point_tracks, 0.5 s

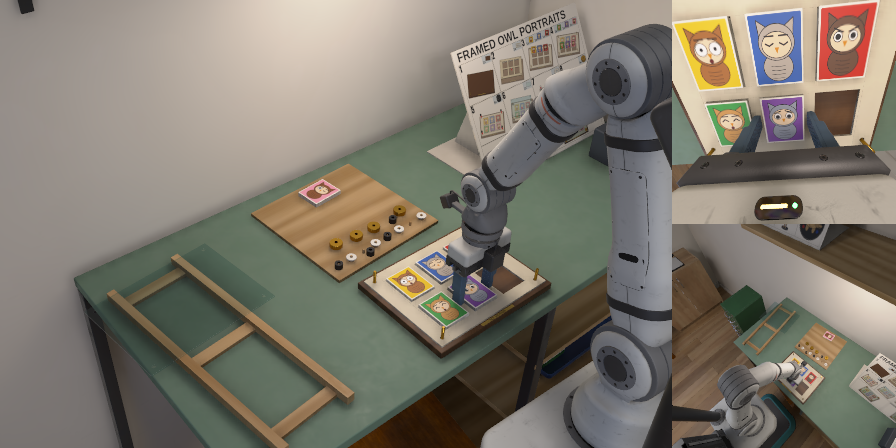R 244 115 1455, 0 78 63, 78 -39 49, 63. Base. Camera 1032, 0 -78 -63
0: (479.7, 235.8, 1.380)
1: (455.5, 297.5, 1.435)
2: (487.9, 277.7, 1.475)
base: (0.000, 0.000, 0.000)

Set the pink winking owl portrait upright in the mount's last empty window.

0: (457.1, 196.9, 1.380)
1: (431.0, 261.8, 1.431)
2: (469.2, 239.6, 1.479)
